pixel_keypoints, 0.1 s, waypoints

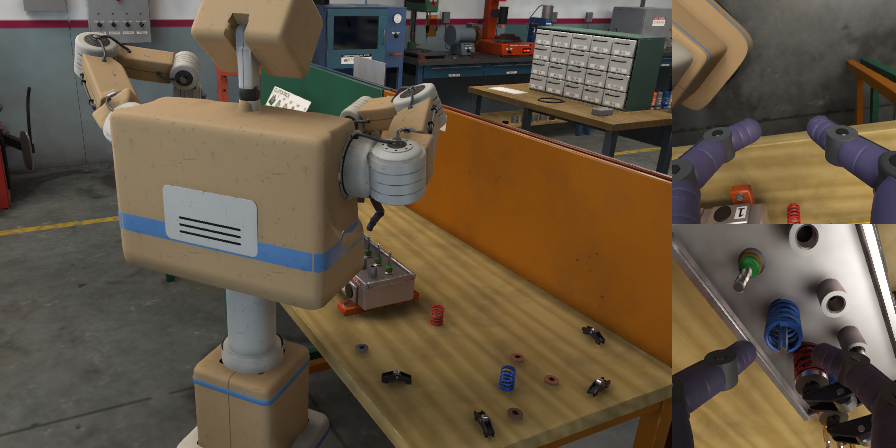R 61 4 1615, -2 86 52, -100 -6 7, 36, tips 0 -26 146, 0 26 147. L -372 -96 1628, -2 93 36, -34 -35 87, 30, tips 0 23 146, 0 -23 147. Base. Camera 750, 3 -93 -37

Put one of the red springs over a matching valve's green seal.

R527412489537481478513479478t500499501i500500500 L355377500356438502359449498i500500500 B500500500
